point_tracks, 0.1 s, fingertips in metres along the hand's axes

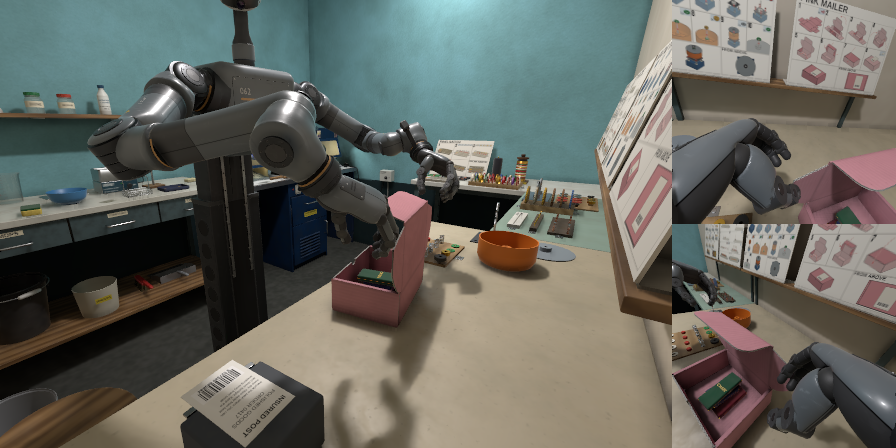R 44 23 544, 3 72 69, 99 6 -11, 36, tips 17 20 124, 26 73 125, 6 73 125, -15 73 121. L 248 -87 816, -33 86 -39, -88 -13 45, 36, tips 17 -21 124, 26 -73 125, 6 -73 125, -15 -74 121. Base. Camera 1204, -1 -96 -30
0: (362.9, 179.5, 0.461)
1: (344.5, 235.7, 0.547)
2: (377.5, 237.8, 0.541)
3 thumb: (0.017, 0.020, 0.124)
4 index: (0.026, 0.073, 0.125)
5 middle: (0.006, 0.073, 0.125)
6 ring: (-0.015, 0.073, 0.121)
10: (441.3, 152.6, 0.863)
11: (421.2, 188.1, 0.829)
12: (443.3, 189.9, 0.804)
13 thumb: (0.017, -0.021, 0.124)
14 index: (0.026, -0.073, 0.125)
15 middle: (0.006, -0.073, 0.125)
16 ring: (-0.015, -0.074, 0.121)
base: (0.000, 0.000, 0.000)

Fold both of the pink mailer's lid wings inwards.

0: (364.2, 180.5, 0.436)
1: (353.4, 231.8, 0.535)
2: (387.1, 235.1, 0.520)
4 index: (0.025, 0.073, 0.125)
6 ring: (-0.014, 0.073, 0.121)
10: (441.4, 153.0, 0.863)
11: (421.2, 188.6, 0.829)
12: (443.4, 190.4, 0.804)
